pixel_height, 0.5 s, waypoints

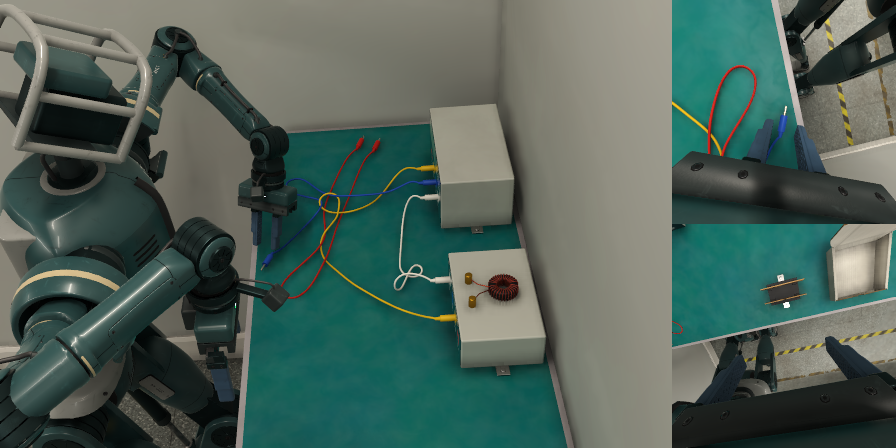R -222 987 857, 0 100 0, 1 0 -100, 110. L -240 1289 1428, -13 94 -32, -92 1 40, 30. Base. Camera 1344, -5 66 75, 100 8 0

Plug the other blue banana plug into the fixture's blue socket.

R228357357 L267254016501498500500
